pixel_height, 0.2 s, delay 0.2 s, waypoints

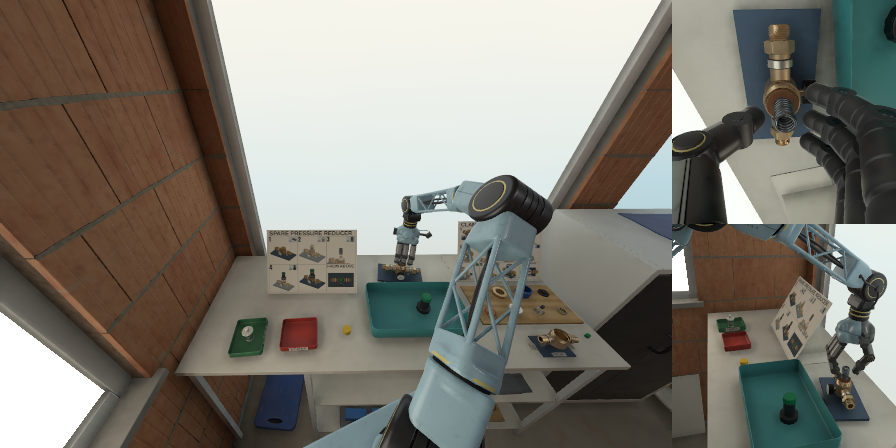R 327 730 826, -2 100 -6, -25 -7 -97, 40, tips 0 -33 176, 30 30 178, 0 30 178, -30 30 178. Camera 857, 0 55 84, 100 0 0

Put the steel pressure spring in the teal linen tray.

R402256127501500500495t500504500i500496500m500496500r500496500
